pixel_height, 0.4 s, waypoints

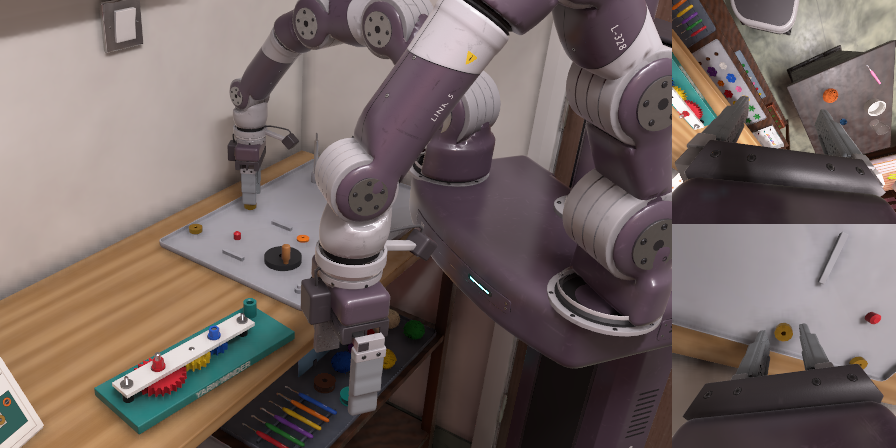R -148 701 1386, 1 100 -1, -7 -1 -100, 43. L 32 510 601, 0 100 0, 36 0 -93, 94. Base. Camera 743, 2 48 87, 100 -5 0

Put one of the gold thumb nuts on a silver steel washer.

R249201019502500501500 L343368233 B500500500
